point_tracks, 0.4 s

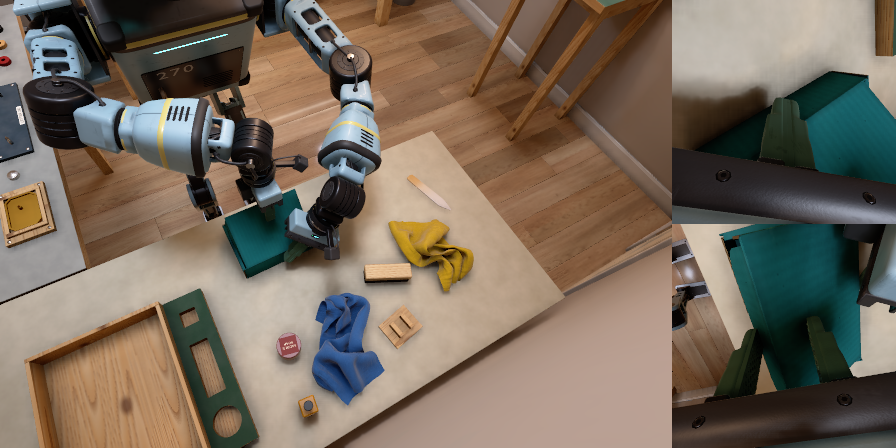R -156 -37 859, -5 48 88, 48 78 -40, 40. L -106 73 889, -57 60 56, -82 -34 -47, 0. Base. Camera 1738, 7 -46 -89
0: (257.9, 174.0, 0.754)
1: (258.9, 195.9, 0.871)
2: (270.1, 216.6, 0.847)
10: (317.3, 223.3, 0.821)
11: (284.9, 253.5, 0.884)
12: (292.5, 256.1, 0.894)
base: (0.000, 0.000, 0.000)

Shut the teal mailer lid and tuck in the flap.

0: (256.3, 174.9, 0.759)
1: (258.1, 198.5, 0.875)
2: (269.0, 218.6, 0.849)
10: (317.4, 223.3, 0.822)
11: (285.0, 253.4, 0.884)
12: (292.6, 256.0, 0.894)
